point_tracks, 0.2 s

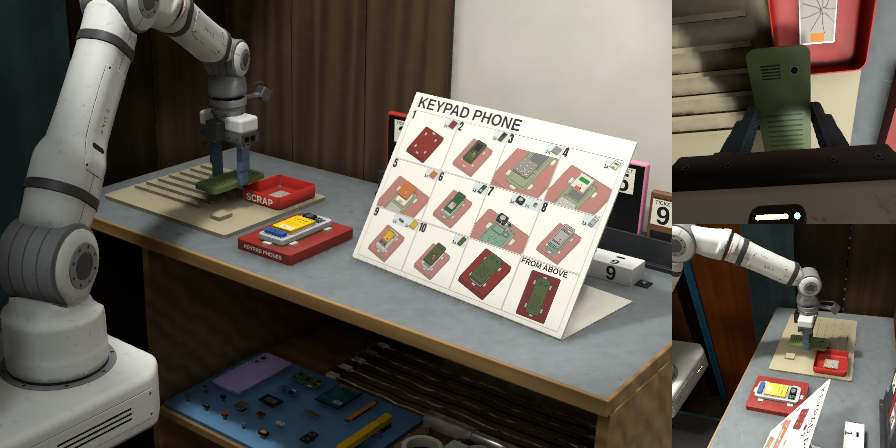R -201 -93 1938, -1 94 35, 76 24 -60, 57. Camera 665, 1 -94 -35
0: (227.4, 112.2, 1.895)
1: (215.0, 169.7, 1.961)
2: (243.5, 178.2, 1.914)

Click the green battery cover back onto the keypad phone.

0: (242.8, 117.9, 1.857)
1: (231.2, 177.2, 1.919)
2: (257.4, 184.6, 1.878)
